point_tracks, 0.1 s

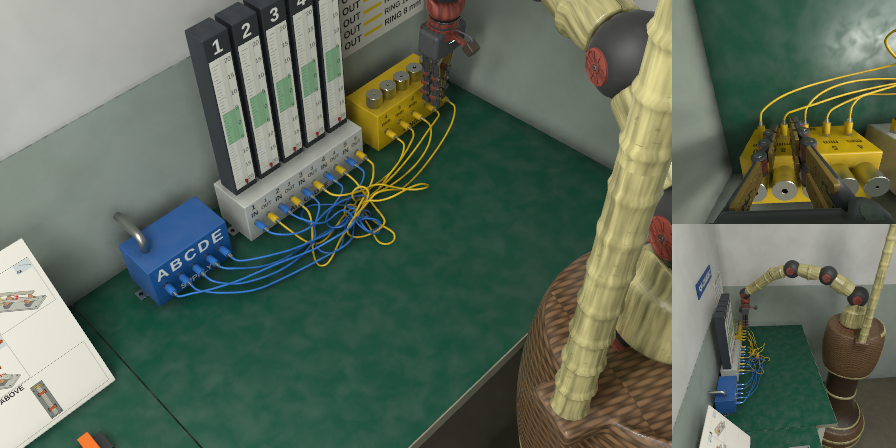R 220 -287 1718, 2 64 76, -73 53 -43, 18. Base. Camera 1186, -6 -67 -74
0: (439.8, 47.3, 1.627)
1: (441.1, 88.0, 1.727)
2: (429.4, 96.0, 1.710)
base: (0.000, 0.000, 0.000)

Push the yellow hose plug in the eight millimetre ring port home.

0: (440.2, 51.7, 1.636)
1: (441.5, 91.7, 1.737)
2: (429.9, 99.7, 1.720)
